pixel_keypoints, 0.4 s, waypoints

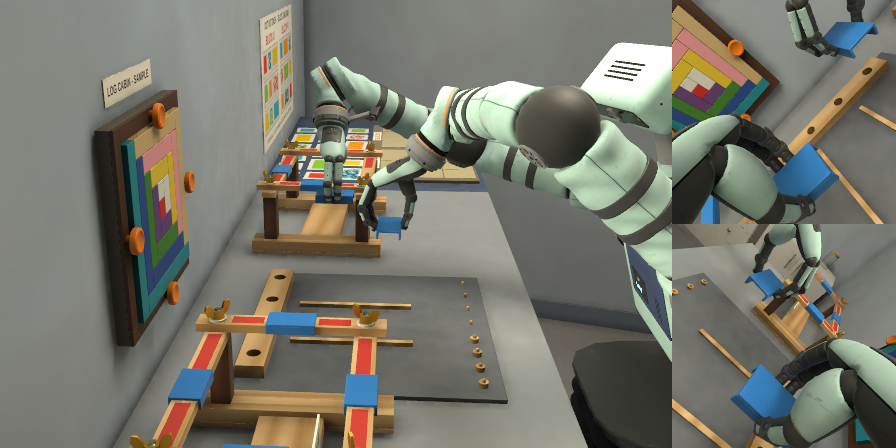R -1 -57 1360, 1 94 34, -10 34 -94, 32, tips 13 18 105, 18 62 105, 3 63 105. L 82 -3 1212, 0 94 34, 100 4 -9, 32, tips 12 -15 104, 18 -60 105, 3 -61 105. Base. Camera 625, 0 -94 -33

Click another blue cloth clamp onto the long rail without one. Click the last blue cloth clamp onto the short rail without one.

R498351502499446497497455507t502523493i499483496m500492498 L553385503563496503539495502t502477494i499515496m500508498 B505445501
